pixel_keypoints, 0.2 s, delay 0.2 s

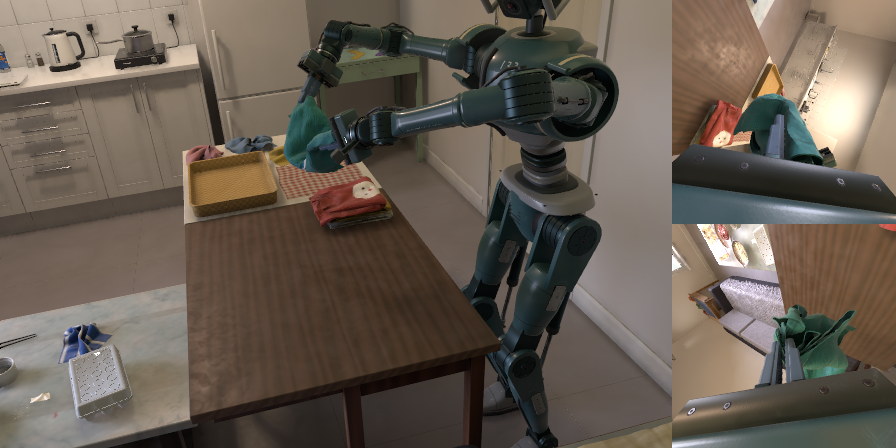R -82 -326 1548, -42 89 -15, 76 44 47, 6. L -27 -186 1362, -61 5 79, -37 -90 -23, 3. Base. Camera 1656, -9 -87 -48

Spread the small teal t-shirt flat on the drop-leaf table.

R485261506466317507471322505 L518357487487367492490376491
